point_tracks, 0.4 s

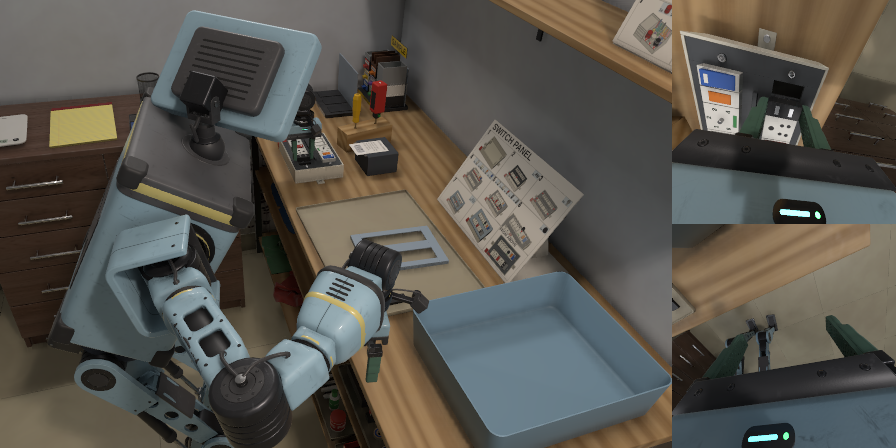R 56 235 1098, -4 81 59, 13 59 -80, 110. L -108 -226 1934, -4 80 59, -96 15 -26, 44. Base. Camera 1027, 4 -81 -59
0: (370.0, 302.5, 1.027)
1: (359.4, 323.9, 1.149)
2: (371.3, 377.1, 1.046)
10: (302.2, 121.1, 1.863)
11: (292.5, 155.4, 1.926)
12: (311.4, 153.1, 1.943)
base: (0.000, 0.000, 0.000)

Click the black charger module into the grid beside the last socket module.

0: (369.9, 302.6, 1.027)
1: (359.4, 324.0, 1.150)
2: (371.2, 377.3, 1.046)
10: (302.2, 124.4, 1.870)
11: (294.1, 158.3, 1.934)
12: (310.0, 156.4, 1.948)
